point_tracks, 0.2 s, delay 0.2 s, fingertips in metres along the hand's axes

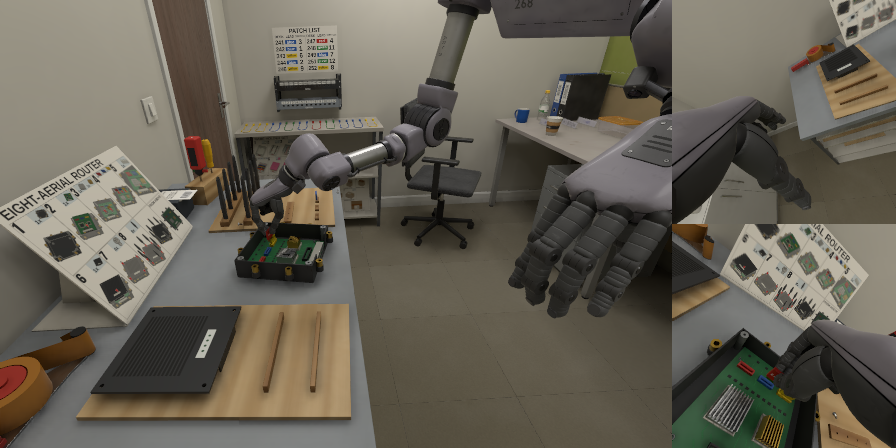R -169 13 878, -3 88 48, -99 -7 7, 0, tips 15 39 123, 21 53 125, 5 51 125, -12 42 56, -28 40 51. L 223 41 320, 3 88 47, 95 -18 26, 96, tips 15 12 123, 26 -106 124, 5 -106 125, -16 -106 122, -40 -102 103. Base. Camera 1366, -3 -88 -47
0: (264.1, 183.7, 0.821)
1: (271.4, 228.6, 0.877)
2: (263.5, 228.0, 0.879)
3 thumb: (0.015, 0.039, 0.123)
4 index: (0.021, 0.053, 0.125)
5 middle: (0.005, 0.051, 0.125)
6 ring: (-0.012, 0.042, 0.056)
7 little: (-0.028, 0.040, 0.051)
10: (626.8, 136.9, 0.263)
11: (625.9, 255.3, 0.335)
12: (528.5, 282.0, 0.304)
13 thumb: (0.015, 0.012, 0.123)
14 index: (0.026, -0.106, 0.124)
15 middle: (0.005, -0.106, 0.125)
16 ring: (-0.016, -0.106, 0.122)
17 little: (-0.040, -0.102, 0.103)
base: (0.000, 0.000, 0.000)

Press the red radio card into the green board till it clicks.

0: (253.9, 196.6, 0.792)
1: (261.7, 242.1, 0.849)
2: (253.7, 241.4, 0.850)
3 thumb: (0.020, 0.070, 0.107)
4 index: (0.020, 0.037, 0.117)
5 middle: (0.005, 0.034, 0.115)
7 little: (-0.027, 0.040, 0.051)
10: (626.8, 136.9, 0.263)
11: (625.6, 255.2, 0.335)
12: (528.2, 281.8, 0.304)
14 index: (0.026, -0.105, 0.124)
